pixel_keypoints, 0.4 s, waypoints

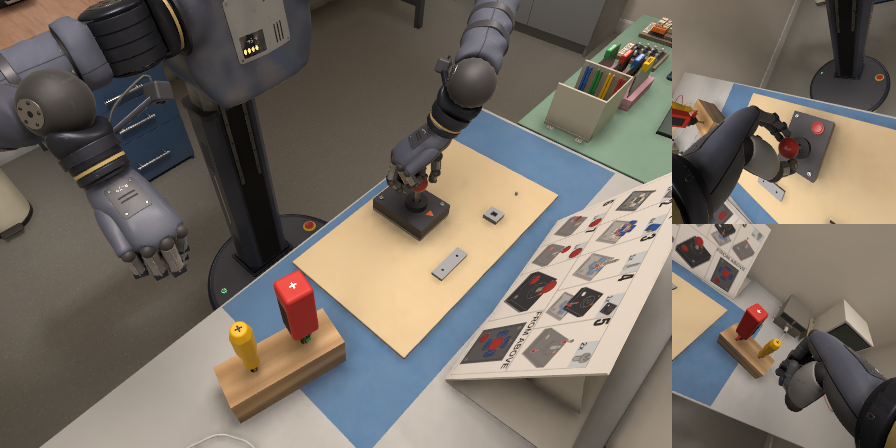R -199 48 591, 4 64 77, 70 53 -48, 0, tips 21 44 80, 17 47 124, 7 43 74, -10 40 67, -22 39 60. L 155 -81 873, 27 60 76, 96 -26 -13, 36, tips 15 -21 124, 24 -71 125, 7 -72 126, -10 -42 59, -22 -40 53. Base. Camera 1585, -5 -64 -77

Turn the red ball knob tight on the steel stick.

R310458500338547502349562498t500500500i499501501m500500500r500500500l500499501 L577380479587419510574450486t500499500i500500500m500500500r500503506l500501505 B500500500
